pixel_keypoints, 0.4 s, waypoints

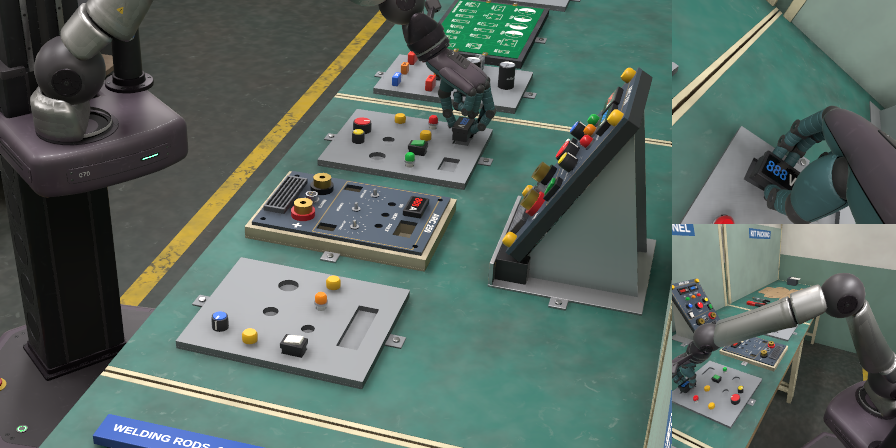R 218 -173 1906, 0 86 51, 95 17 -28, 25, tips 15 27 124, 23 67 125, 6 66 125, -10 40 61, -21 40 55. Base. Camera 870, 0 -86 -51

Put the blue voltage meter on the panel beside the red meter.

R620250454607350455624354457t501511497i499495499m500494498r500501496l500500497
